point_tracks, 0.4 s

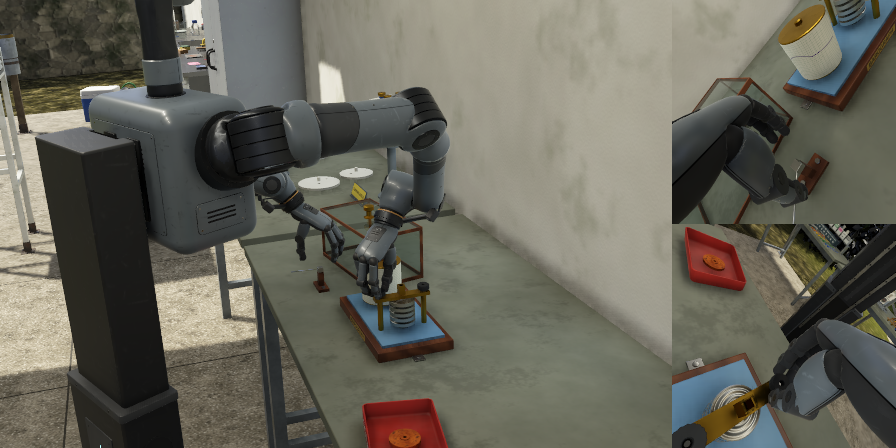R 92 139 1697, 6 94 33, -66 28 -69, 17, tips 16 27 123, 25 60 125, 6 60 124, -13 42 57. L -44 79 2003, 6 94 34, -98 0 18, 64, tips 17 -6 124, 27 -87 125, 6 -87 124, -16 -87 121. Base. Camera 837, -6 -94 -34
0: (376.0, 235.5, 1.657)
1: (383.5, 285.3, 1.710)
2: (372.7, 291.1, 1.684)
3: (0.016, 0.027, 0.123)
4: (0.025, 0.060, 0.125)
5: (0.006, 0.060, 0.124)
6: (-0.013, 0.042, 0.057)
10: (314.5, 209.2, 1.962)
11: (301.4, 254.0, 2.010)
12: (334.2, 254.4, 1.995)
13: (0.017, -0.006, 0.124)
14: (0.027, -0.087, 0.125)
15: (0.006, -0.087, 0.124)
16: (-0.016, -0.087, 0.121)
base: (0.000, 0.000, 0.000)

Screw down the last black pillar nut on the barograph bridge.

0: (375.8, 235.8, 1.657)
1: (383.0, 288.1, 1.697)
2: (372.7, 288.3, 1.699)
3: (0.019, 0.048, 0.117)
4: (0.024, 0.049, 0.121)
5: (0.006, 0.051, 0.120)
6: (-0.013, 0.041, 0.057)
10: (314.6, 209.2, 1.962)
11: (301.4, 254.1, 2.009)
12: (334.2, 254.4, 1.995)
13: (0.016, -0.007, 0.124)
16: (-0.016, -0.088, 0.121)
